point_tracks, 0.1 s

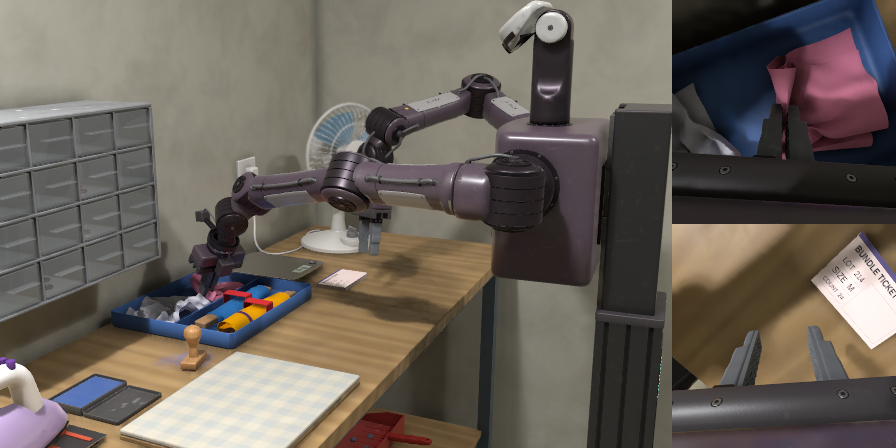R 74 56 1771, -7 99 8, -41 -10 91, 43. L -291 145 1747, -34 77 54, 77 -10 63, 3. Base. Camera 1405, -1 -97 -24
0: (371.2, 195.1, 1.761)
1: (373.7, 249.4, 1.742)
2: (361.4, 245.9, 1.799)
10: (219.6, 247.4, 1.682)
11: (210.1, 286.7, 1.754)
12: (201.1, 288.3, 1.740)
base: (0.000, 0.000, 0.000)

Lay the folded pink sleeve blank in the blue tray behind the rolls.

0: (371.1, 195.2, 1.761)
1: (373.7, 249.5, 1.742)
2: (361.4, 245.9, 1.799)
10: (219.7, 247.5, 1.682)
11: (210.3, 286.8, 1.754)
12: (201.1, 288.4, 1.739)
